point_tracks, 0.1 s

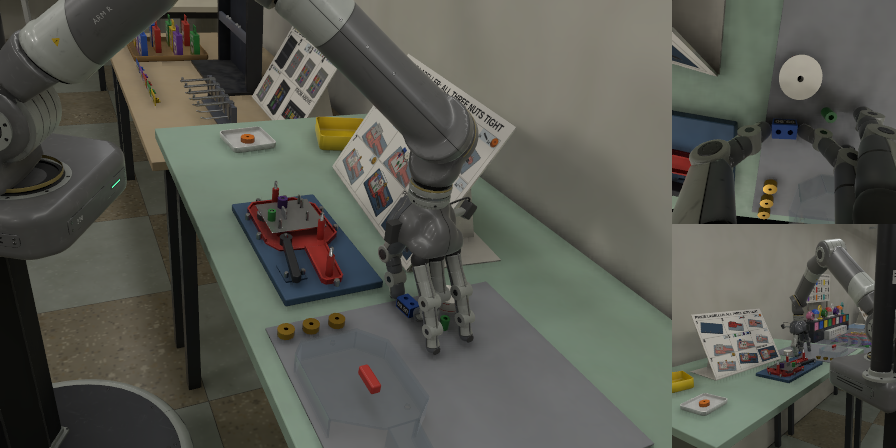R 115 116 930, -9 86 51, 53 47 -71, 35, tips 0 -30 176, 30 99 175, 0 29 178, -30 95 176. Base. Camera 1450, 9 -86 -51
0: (421.0, 231.6, 0.869)
1: (397.9, 287.2, 0.949)
2: (419.6, 307.0, 0.910)
3: (0.000, -0.030, 0.176)
4: (0.030, 0.099, 0.175)
5: (0.000, 0.029, 0.178)
6: (-0.030, 0.095, 0.176)
base: (0.000, 0.000, 0.000)

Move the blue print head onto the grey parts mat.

0: (421.0, 231.7, 0.869)
1: (397.0, 286.4, 0.951)
2: (420.5, 307.9, 0.909)
3: (0.000, -0.032, 0.176)
4: (0.030, 0.109, 0.169)
5: (0.000, 0.031, 0.178)
6: (-0.030, 0.106, 0.170)
